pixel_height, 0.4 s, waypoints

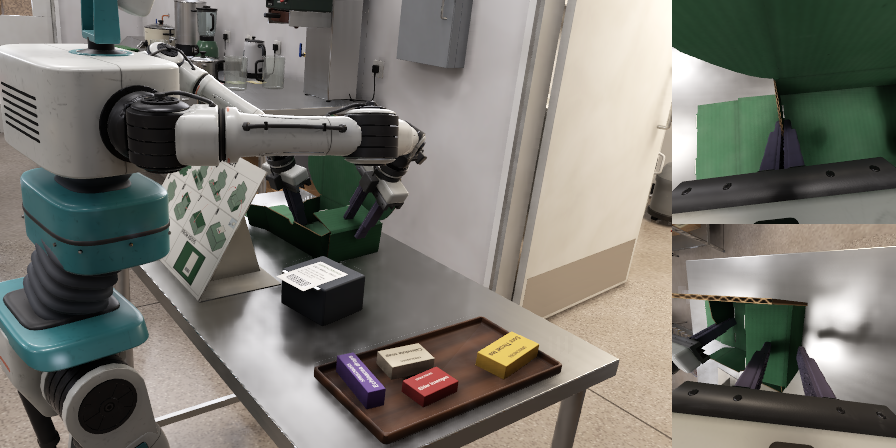R 77 485 1336, -32 86 39, 47 50 -73, 47. L -55 554 1529, 28 92 25, 66 0 -75, 2. Base. Camera 573, 2 34 94, 100 -7 0

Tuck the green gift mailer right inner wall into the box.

R350225076487493485499 L299225004498500503498 B500500500
